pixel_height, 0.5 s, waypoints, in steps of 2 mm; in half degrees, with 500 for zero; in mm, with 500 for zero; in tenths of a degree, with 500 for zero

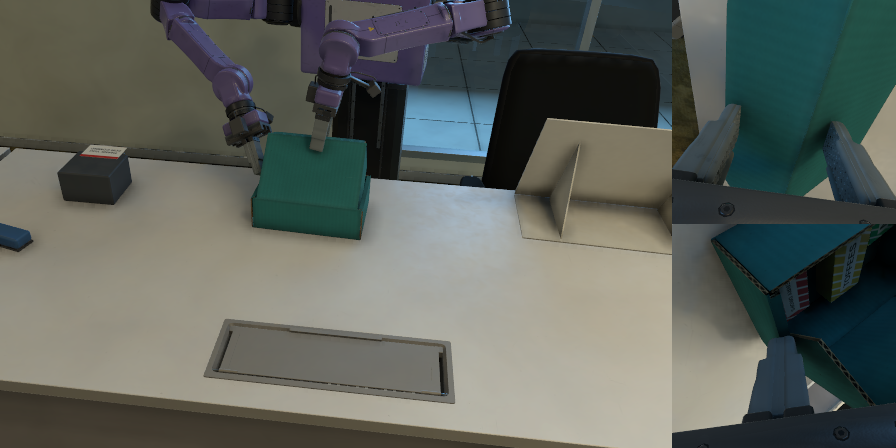R -146 653 1213, 33 70 -63, 85 -51 -12, 0. L -12 572 1218, -17 98 2, -15 -1 -99, 70. Base. Camera 1483, 2 55 84, 100 -4 0

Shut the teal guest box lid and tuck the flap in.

R258173409503500501500 L319149441469500504483 B500500500
